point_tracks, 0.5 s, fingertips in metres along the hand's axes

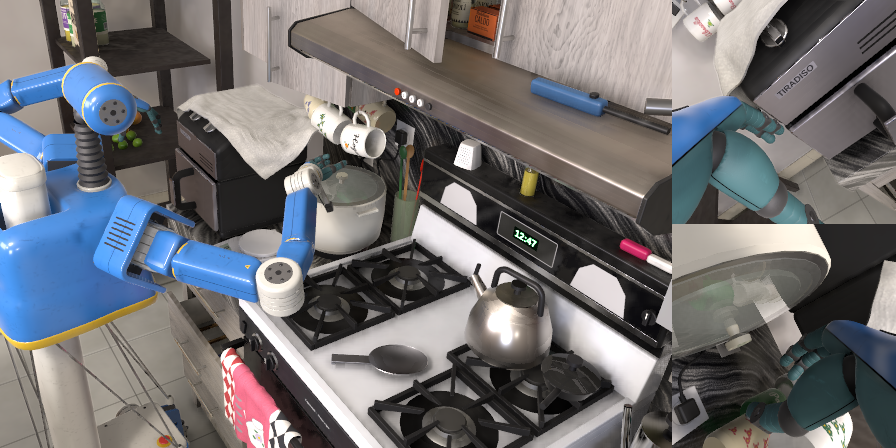R -2 -174 1798, 71 -46 53, -62 -5 79, 53, tips 27 20 124, 21 92 125, 4 84 125. L -579 -267 1942, -5 86 51, -78 29 -56, 96, tips 15 12 123, 21 -106 124, 4 -106 125. Base. Camera 1000, 4 -86 -51
0: (301.9, 177.8, 1.734)
1: (342.7, 159.0, 1.769)
2: (326.3, 159.8, 1.826)
3 thumb: (0.027, 0.020, 0.124)
4 index: (0.021, 0.092, 0.125)
5 middle: (0.004, 0.084, 0.125)
10: (134.6, 93.7, 1.881)
11: (120.2, 136.9, 1.910)
12: (157.3, 128.7, 1.974)
13 thumb: (0.015, 0.012, 0.123)
14 index: (0.021, -0.106, 0.124)
15 middle: (0.004, -0.106, 0.125)
base: (0.000, 0.000, 0.000)

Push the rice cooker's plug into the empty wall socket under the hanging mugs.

0: (292.1, 179.9, 1.714)
1: (334.3, 162.6, 1.750)
2: (318.6, 164.5, 1.809)
3 thumb: (0.026, 0.021, 0.125)
10: (134.6, 93.8, 1.882)
11: (120.2, 137.0, 1.910)
12: (157.3, 128.7, 1.975)
